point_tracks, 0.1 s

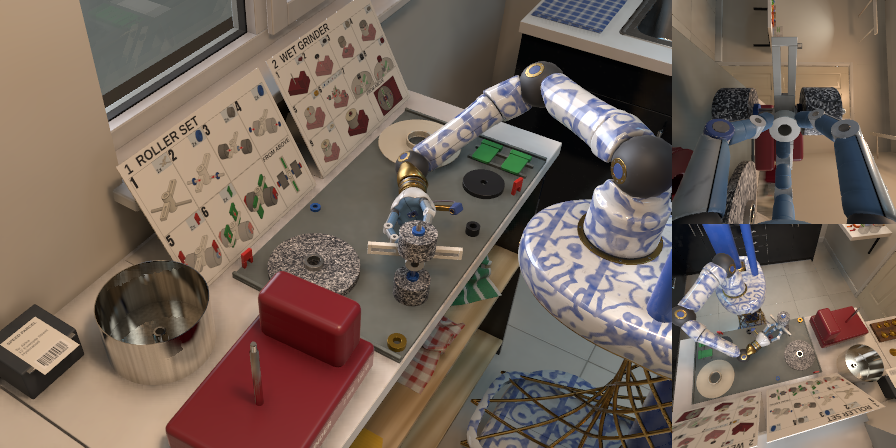R 153 38 1450, -6 65 -76, -48 -68 -55, 27, tips 0 -21 145, 19 11 146, -20 10 145. Base. Camera 1961, 1 -74 -67
0: (412.2, 203.9, 1.541)
1: (418.6, 250.7, 1.463)
2: (408.2, 234.5, 1.437)
3: (0.000, -0.021, 0.145)
4: (0.019, 0.011, 0.146)
5: (-0.020, 0.010, 0.145)
base: (0.000, 0.000, 0.000)

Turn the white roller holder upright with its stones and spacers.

0: (412.5, 201.4, 1.534)
1: (417.2, 247.1, 1.455)
2: (410.0, 236.4, 1.436)
3: (0.000, 0.003, 0.131)
4: (-0.012, -0.007, 0.124)
5: (0.012, -0.006, 0.123)
